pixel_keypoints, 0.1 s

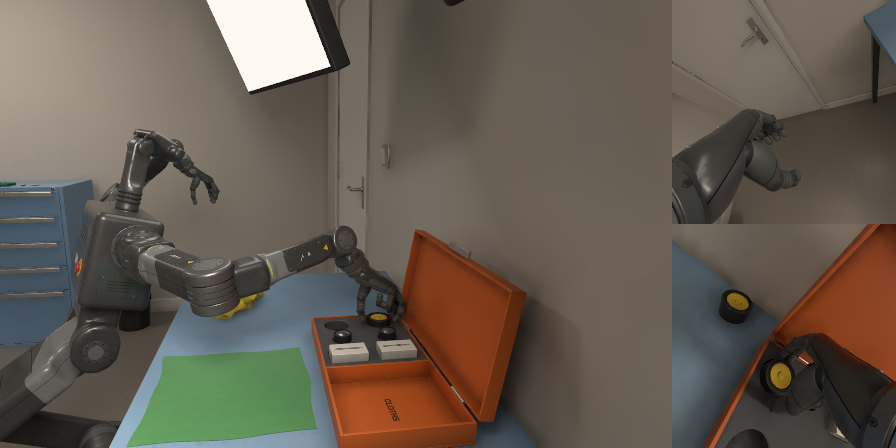R 105 227 1106, 0 98 20, 99 -3 14, 64, tips 15 7 124, 24 86 126, 6 86 125, -10 43 57, -22 42 51. L -516 -92 1771, -1 98 19, -83 10 -54, 57, tips 15 -11 124, 21 -83 126, 4 -83 125, -12 -84 122, -27 -85 109. Base. Camera 1267, 0 -98 -19

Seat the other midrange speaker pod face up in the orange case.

R542566500524638500559635500t500499500i500501500m500501500r500498505l501498505 L367418500357465498379463502t500500500i500500500m500499500r500500500 B500500500
